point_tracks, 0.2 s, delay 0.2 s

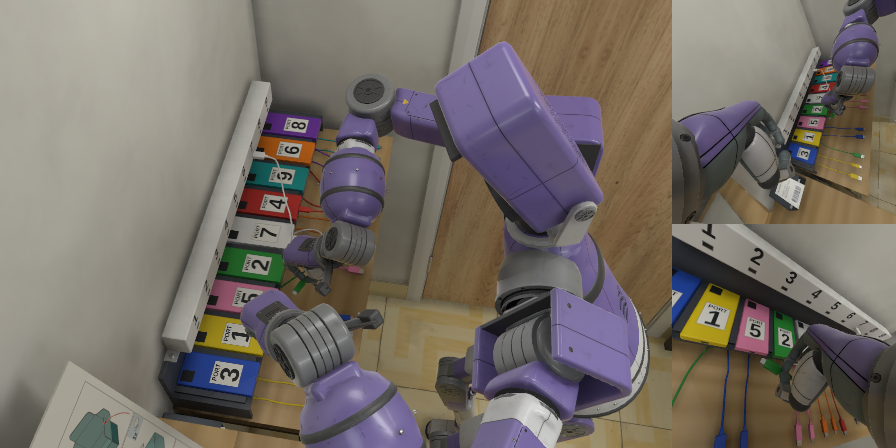R -60 110 1275, 6 57 82, -83 -44 36, 0, tips 17 37 107, 19 52 108, 7 45 63, -10 43 56. L -73 163 887, 0 58 82, 58 67 -47, 4, tips 18 -33 107, 18 -61 108, 6 -43 74, -10 -40 66. Base. Camera 2078, 0 -58 -82
0: (298.3, 245.6, 1.177)
1: (308.7, 280.6, 1.272)
2: (300.5, 275.9, 1.279)
3: (0.017, 0.037, 0.107)
4: (0.019, 0.052, 0.108)
5: (0.007, 0.045, 0.063)
6: (-0.010, 0.043, 0.056)
10: (275.6, 299.0, 0.789)
11: (286.7, 347.4, 0.881)
12: (277.2, 334.1, 0.892)
13: (0.018, -0.033, 0.107)
14: (0.018, -0.061, 0.108)
15: (0.006, -0.043, 0.074)
16: (-0.010, -0.040, 0.066)
base: (0.000, 0.000, 0.000)

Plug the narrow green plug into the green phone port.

0: (302.8, 241.3, 1.206)
1: (312.2, 277.4, 1.298)
2: (308.0, 270.0, 1.309)
3: (0.018, 0.042, 0.104)
4: (0.020, 0.047, 0.105)
5: (0.007, 0.044, 0.064)
10: (275.4, 299.3, 0.789)
11: (286.6, 347.7, 0.881)
12: (277.1, 334.4, 0.893)
